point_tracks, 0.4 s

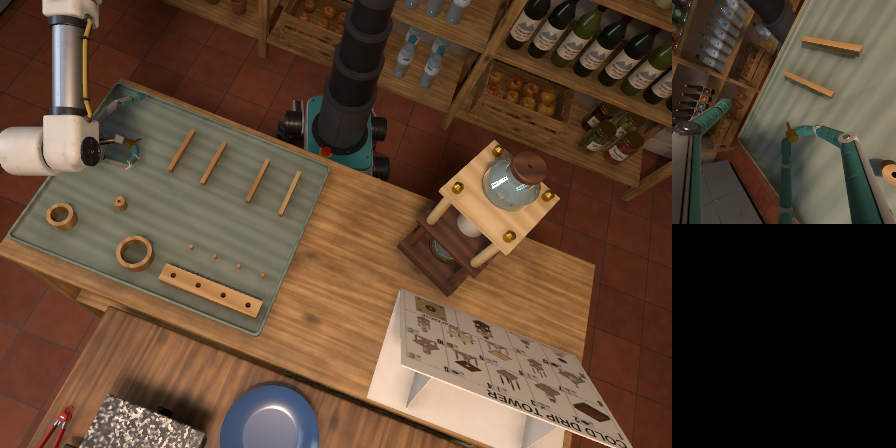R -450 -187 1060, 12 -24 96, -38 89 27, 76, tips 0 -94 199, 16 18 201, -11 10 203. Base. Camera 1037, 15 -38 -91
0: (94.8, 141.5, 0.944)
1: (133.4, 116.1, 1.047)
2: (121.9, 157.3, 1.073)
3: (0.000, -0.094, 0.199)
4: (0.016, 0.018, 0.201)
5: (-0.011, 0.010, 0.203)
base: (0.000, 0.000, 0.000)

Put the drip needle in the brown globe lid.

0: (124.6, 134.2, 0.909)
1: (160.7, 119.4, 1.021)
2: (148.7, 153.8, 1.034)
4: (0.003, 0.007, 0.197)
5: (-0.006, 0.009, 0.202)
